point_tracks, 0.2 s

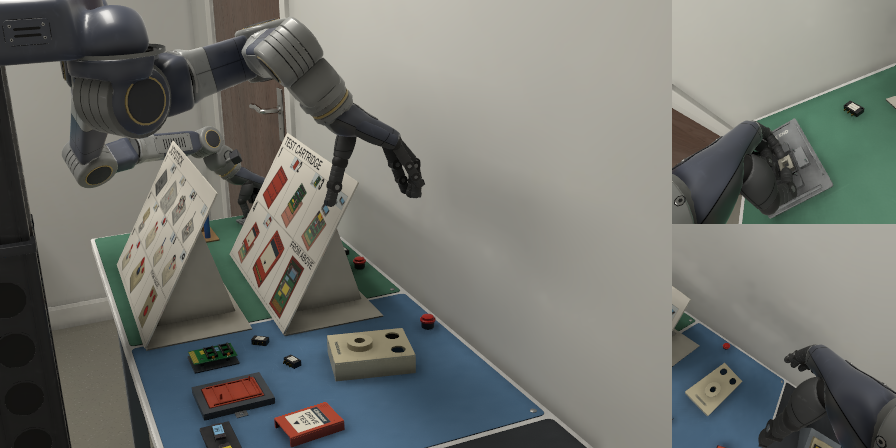R 48 -45 1145, 4 94 33, 93 -15 33, 96, tips 15 -12 123, 21 106 124, 4 106 125, -13 107 122, -28 104 102. L -184 -15 2004, 13 97 18, -83 21 -52, 7, tips 18 -31 107, 18 -61 108, 6 -45 66, -10 -42 58, -22 -41 53. Base. Camera 666, -4 -94 -34
0: (366.7, 107.5, 1.105)
1: (330.4, 197.2, 1.125)
2: (405.5, 185.8, 1.164)
3: (0.015, -0.012, 0.123)
4: (0.021, 0.106, 0.124)
5: (0.004, 0.106, 0.125)
6: (-0.013, 0.107, 0.122)
7: (-0.028, 0.104, 0.102)
10: (253.6, 169.4, 1.982)
11: (255.8, 218.2, 1.997)
12: (265.4, 216.0, 2.011)
13: (0.018, -0.031, 0.107)
14: (0.018, -0.061, 0.108)
15: (0.006, -0.045, 0.066)
16: (-0.010, -0.042, 0.058)
17: (-0.022, -0.041, 0.053)
base: (0.000, 0.000, 0.000)

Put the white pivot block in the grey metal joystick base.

0: (366.7, 107.5, 1.105)
1: (330.5, 197.2, 1.126)
2: (405.6, 185.7, 1.164)
10: (253.7, 169.6, 1.982)
11: (257.2, 218.2, 1.999)
12: (264.2, 216.5, 2.009)
13: (0.018, -0.034, 0.104)
14: (0.018, -0.057, 0.107)
16: (-0.010, -0.042, 0.059)
17: (-0.021, -0.040, 0.054)
